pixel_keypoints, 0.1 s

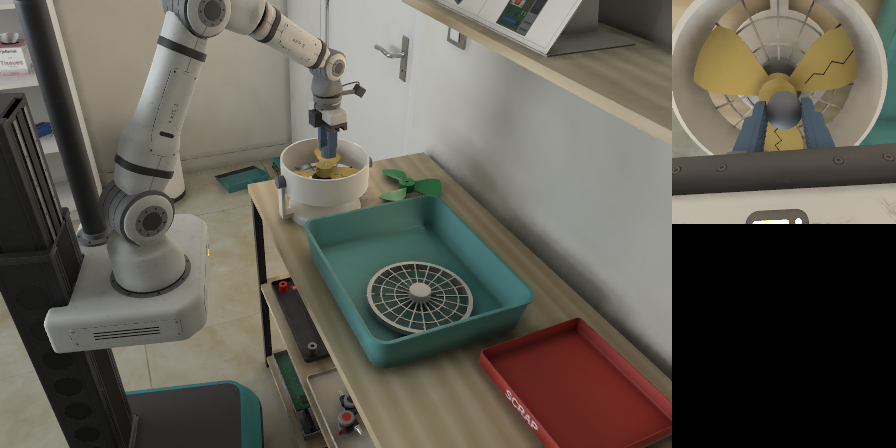R -21 -189 1432, -1 81 58, 52 50 -69, 33. Base. Camera 866, 2 -82 -58

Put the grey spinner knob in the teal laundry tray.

R507324479504389473508394487 B500500500
